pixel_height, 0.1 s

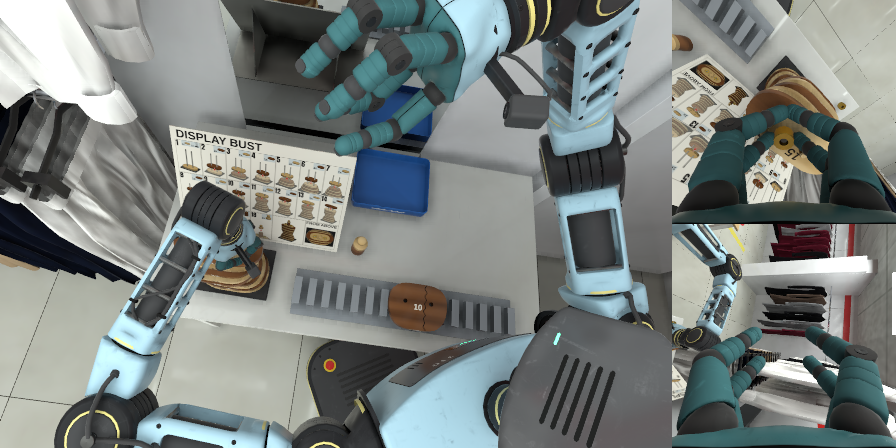R 22 240 181, -86 25 -45, -23 -97 -10, 44, tips 19 -30 131, 19 30 131, -19 30 131, -19 -30 131. L -126 737 200, 0 100 0, -80 0 -59, 0, tips 19 9 127, 19 -2 125, -19 -17 131, -19 17 131. Base. Camera 1006, 9 94 34, 100 -9 0

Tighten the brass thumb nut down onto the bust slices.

R334104767500500500501i500500500m500501500r500499500 L231251269500575500500t500493497i500511494m500527487r500474487 B500500500
